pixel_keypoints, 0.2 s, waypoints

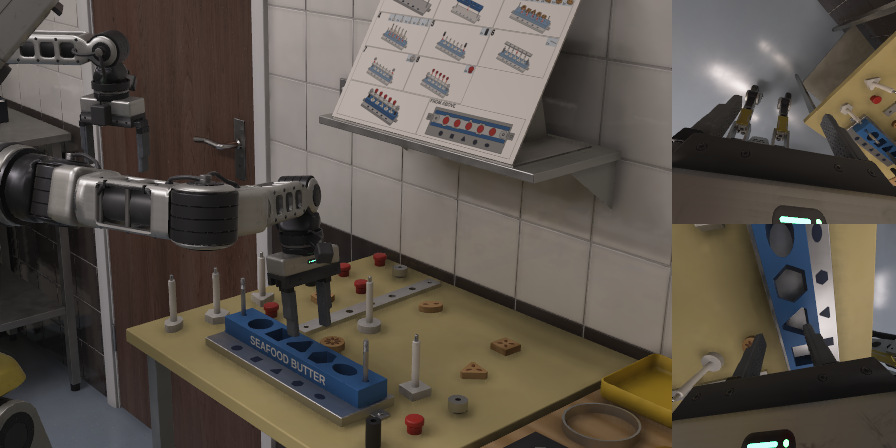R -43 158 1653, 8 97 22, -78 20 -60, 53. L -407 -116 1920, 0 95 32, 91 14 -40, 110. Base. Camera 757, 0 -95 -32

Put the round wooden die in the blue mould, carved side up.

R480527517501625520465641522 L277310500
